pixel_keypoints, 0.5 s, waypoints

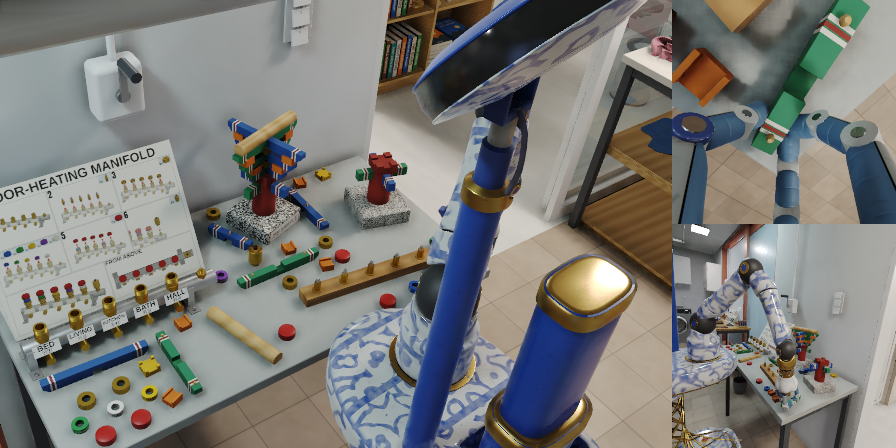R 306 76 1822, -21 67 71, 65 -44 62, 11, tips 0 -21 147, 5 8 143, -7 8 143. Base. Camera 1964, 9 -76 -64

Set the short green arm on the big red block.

R645490496625545499631539495t500519491i488488491m512488491 B500500500
